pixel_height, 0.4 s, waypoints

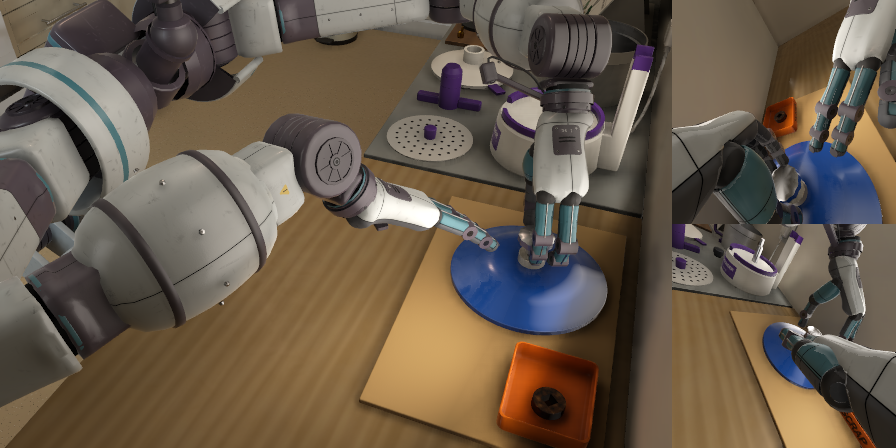R 76 608 639, 1 100 -1, 95 -1 31, 35, tips 73 128 92, 38 177 120, 6 190 126. L 273 586 686, 0 100 1, 3 -1 100, 56, tips 21 -20 153, 30 -97 154, 6 -96 155. Base. Camera 676, 0 64 77, 100 1 0

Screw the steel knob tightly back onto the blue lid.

R395269067500500500499t500500500i499499499m500500500 L537234090499429499499t500500500i500501500m500500500 B500500500
